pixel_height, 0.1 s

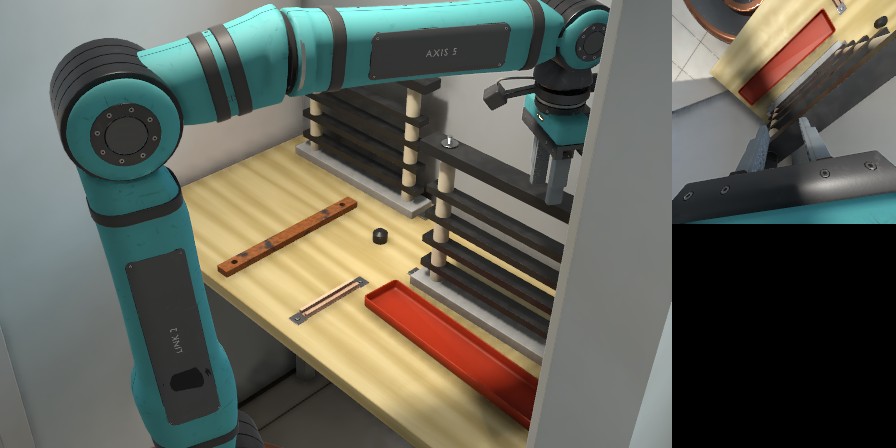R 288 631 997, 0 100 0, -21 0 98, 42. Camera 945, 0 57 82, 100 0 0

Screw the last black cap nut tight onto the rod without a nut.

R513173315501478500500
